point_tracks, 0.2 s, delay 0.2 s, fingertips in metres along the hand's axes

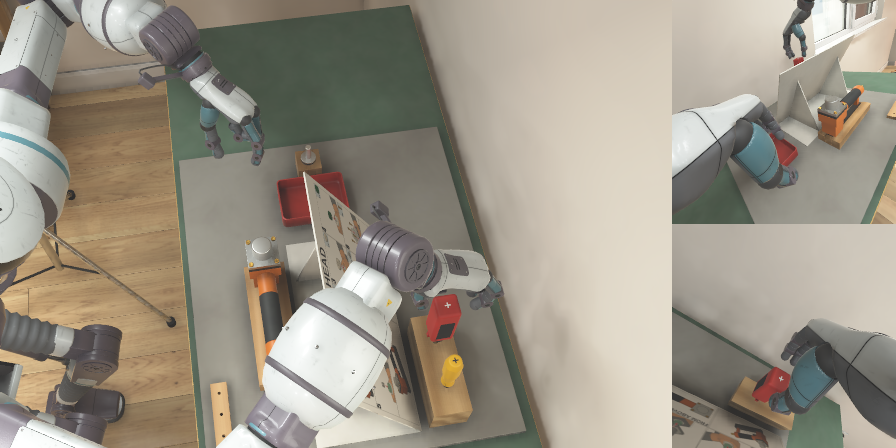R 186 122 1325, -2 51 86, 98 -14 11, 66, tips 21 15 153, 30 101 155, 6 101 154. L -191 -136 1546, 4 76 65, -94 -19 28, 37, tips 22 -19 153, 22 -97 154, 8 -54 93. Base. Camera 1465, 2 -50 -87
0: (459.3, 263.1, 1.221)
1: (422.6, 300.7, 1.320)
2: (473.2, 292.9, 1.329)
3 thumb: (0.021, 0.015, 0.153)
4 index: (0.030, 0.101, 0.155)
5 middle: (0.006, 0.101, 0.154)
10: (228.2, 98.9, 1.468)
11: (222.7, 150.0, 1.554)
12: (249.3, 155.0, 1.538)
13 thumb: (0.022, -0.019, 0.153)
14 index: (0.022, -0.097, 0.154)
15 middle: (0.008, -0.054, 0.093)
base: (0.000, 0.000, 0.000)

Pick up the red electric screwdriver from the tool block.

0: (452.7, 283.3, 1.282)
1: (417.9, 317.7, 1.381)
2: (466.7, 310.1, 1.391)
3 thumb: (0.022, 0.015, 0.153)
10: (227.9, 99.1, 1.468)
11: (222.3, 150.2, 1.554)
12: (249.1, 155.2, 1.538)
13 thumb: (0.022, -0.018, 0.153)
14 index: (0.021, -0.097, 0.154)
15 middle: (0.009, -0.055, 0.093)
